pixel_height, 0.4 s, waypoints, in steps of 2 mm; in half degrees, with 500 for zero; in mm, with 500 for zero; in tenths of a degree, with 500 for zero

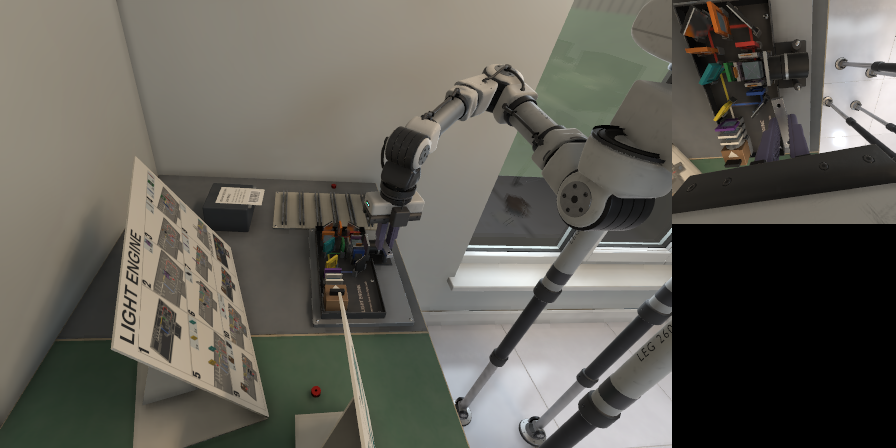R 154 480 582, 0 100 -1, 97 0 24, 13. Base. Camera 1389, 6 60 80, 100 -10 0

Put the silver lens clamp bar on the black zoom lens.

R387227449501516500487 B500500500
